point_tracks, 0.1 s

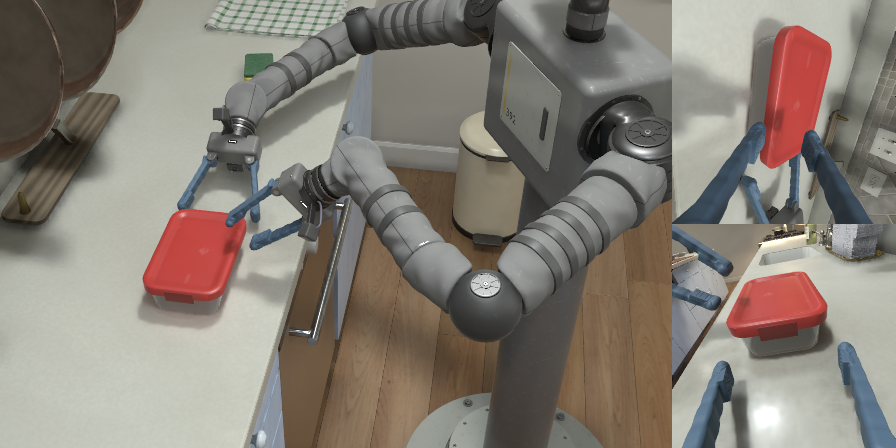R -219 -25 1777, -16 86 -48, -99 -11 13, 124. L -153 8 1629, -75 40 52, -63 -66 -41, 44. Camera 1171, -1 -76 -65
0: (231.5, 156.1, 1.834)
1: (255.5, 213.5, 1.767)
2: (180.9, 205.4, 1.786)
10: (297.1, 198.8, 1.566)
11: (233.1, 215.5, 1.615)
12: (258.4, 240.1, 1.642)

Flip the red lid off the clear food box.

0: (226.0, 177.0, 1.799)
1: (250.1, 236.3, 1.732)
2: (174.1, 227.7, 1.751)
10: (296.6, 201.7, 1.571)
11: (232.8, 218.3, 1.621)
12: (258.1, 242.8, 1.647)
